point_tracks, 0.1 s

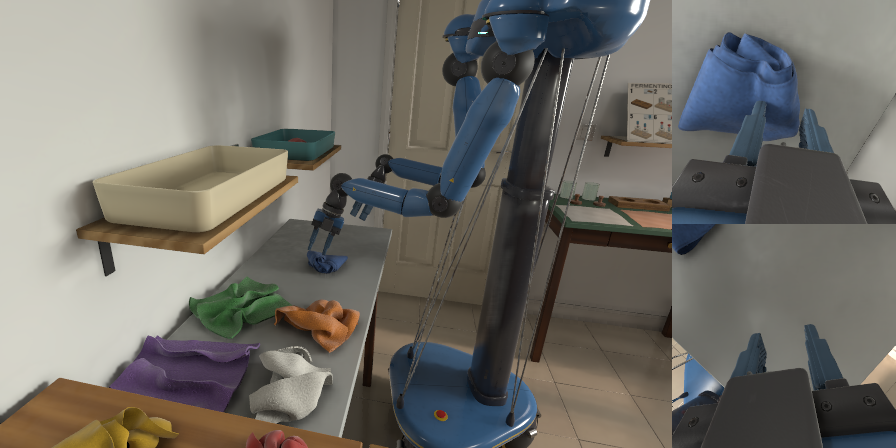R 87 -35 1491, -46 89 -3, -60 -29 74, 44. L -60 80 1266, -35 91 23, -93 -35 -6, 39. Base. Camera 577, 2 -94 -35
0: (371.8, 186.5, 1.494)
1: (362.9, 216.3, 1.467)
2: (352.2, 211.7, 1.515)
10: (329.5, 213.9, 1.238)
11: (308.2, 244.3, 1.264)
12: (325.0, 250.5, 1.267)
base: (0.000, 0.000, 0.000)

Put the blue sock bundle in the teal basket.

0: (371.9, 186.4, 1.494)
1: (362.9, 216.2, 1.467)
2: (352.2, 211.7, 1.515)
10: (332.3, 211.2, 1.233)
11: (309.0, 240.4, 1.260)
12: (327.0, 248.0, 1.263)
